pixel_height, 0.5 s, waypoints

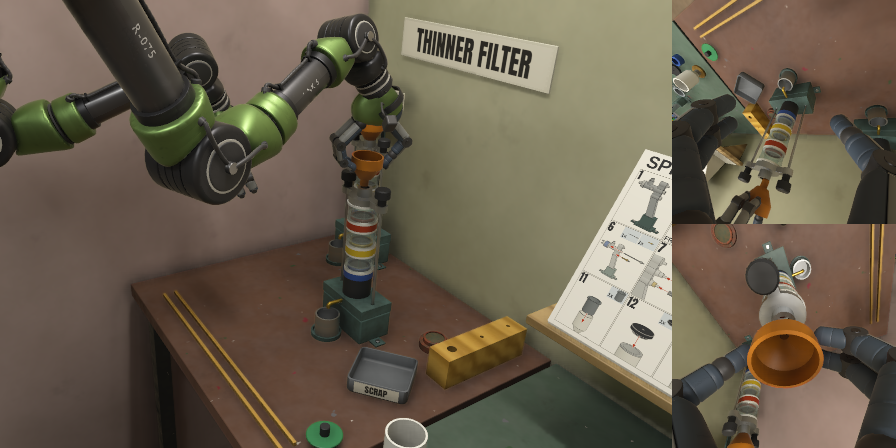R 75 362 1040, -8 99 10, -95 -5 -32, 51, tips 0 -34 132, 12 33 133, -12 33 133. L -141 406 1043, 41 89 -21, -7 26 96, 90, tips 0 54 146, 12 -53 147, -12 -53 147. Base. Camera 695, 2 42 91, 100 -5 0

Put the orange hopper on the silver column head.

R366166334494500496485t500506498i500495499m500495499 L246182288500500500499t500499500i500500500m500500500 B500500500
